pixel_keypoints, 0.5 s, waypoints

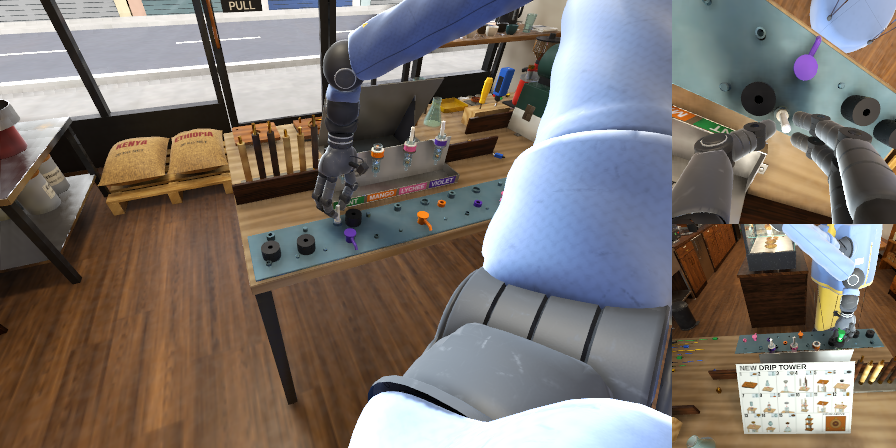R 0 -48 828, -5 81 59, -71 38 -59, 20, tips 0 -22 177, 15 21 178, -15 20 178. Base. Camera 1373, 0 -75 -66

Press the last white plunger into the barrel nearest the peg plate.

R502413500502470495496474505t500508499i500492500m500493500
